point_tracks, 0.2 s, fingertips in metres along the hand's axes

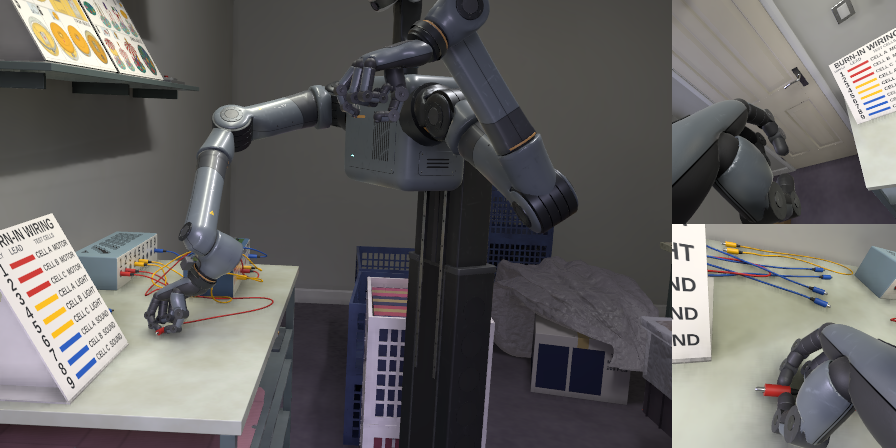R -373 235 1513, -20 97 -14, -81 -8 58, 0, tips 16 34 107, 25 55 108, 6 45 64, -14 43 57. L 46 -157 1067, -23 97 8, 91 18 38, 10, tips 18 -28 107, 26 -65 109, 6 -44 75, -13 -40 67. Base. Camera 1307, 4 -99 -16
0: (174.3, 277.5, 1.530)
1: (164.5, 333.1, 1.507)
2: (158.3, 331.5, 1.519)
3 thumb: (0.016, 0.034, 0.107)
4 index: (0.025, 0.055, 0.108)
5 middle: (0.006, 0.045, 0.064)
6 ring: (-0.014, 0.043, 0.057)
10: (383.6, 40.5, 1.057)
11: (374.0, 121.5, 1.073)
12: (356.3, 116.8, 1.062)
13 thumb: (0.018, -0.028, 0.107)
14 index: (0.026, -0.065, 0.109)
15 middle: (0.006, -0.044, 0.075)
16 ring: (-0.013, -0.040, 0.067)
base: (0.000, 0.000, 0.000)

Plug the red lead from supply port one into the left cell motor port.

0: (174.6, 268.1, 1.528)
1: (164.6, 323.6, 1.506)
2: (158.5, 322.1, 1.518)
3 thumb: (0.018, 0.039, 0.106)
4 index: (0.024, 0.049, 0.106)
6 ring: (-0.013, 0.043, 0.057)
10: (383.7, 40.4, 1.058)
11: (374.1, 121.4, 1.073)
12: (356.3, 116.6, 1.062)
13 thumb: (0.017, -0.028, 0.107)
14 index: (0.025, -0.065, 0.108)
15 middle: (0.006, -0.044, 0.074)
16 ring: (-0.013, -0.040, 0.066)
